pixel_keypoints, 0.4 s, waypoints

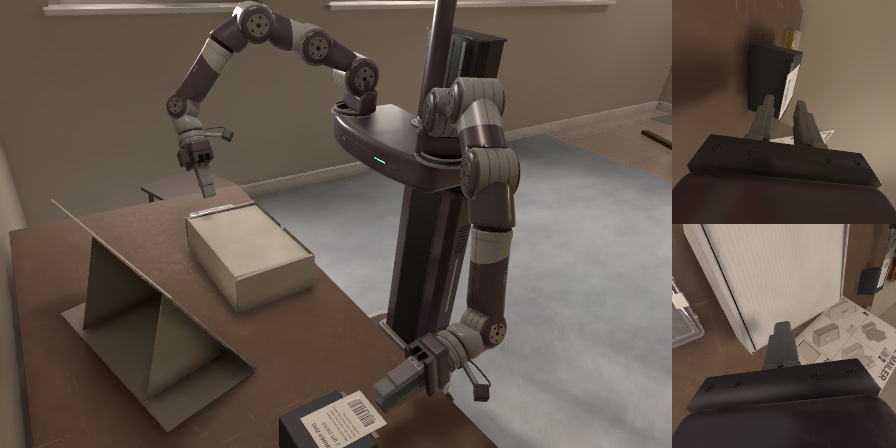R -317 -78 1211, 30 95 -4, 48 -18 -86, 0. L 80 283 800, -83 44 -34, -16 -78 -61, 30. Base. Camera 725, 5 -86 -50

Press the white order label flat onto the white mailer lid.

R359384500372454503374449497 L591708488534755486537780486 B500500500
